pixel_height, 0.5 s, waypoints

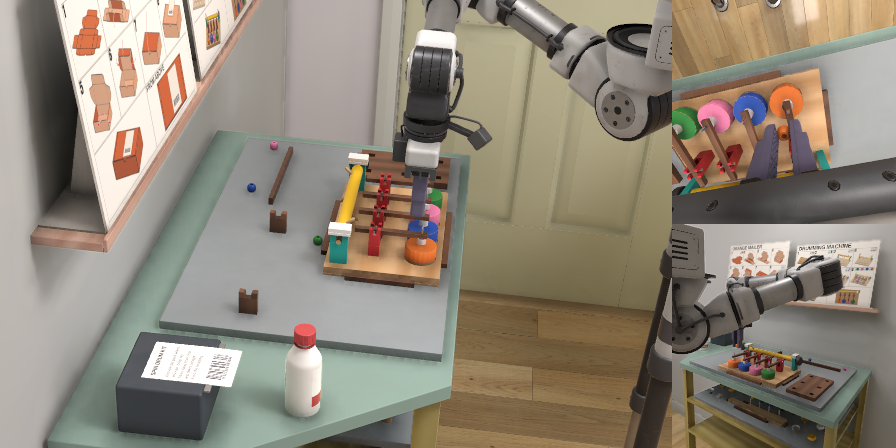R 163 832 1507, -1 100 1, -13 1 -99, 15. Base. Camera 953, 2 50 87, 100 -4 0

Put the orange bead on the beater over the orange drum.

R423213108500500499495 B500500500
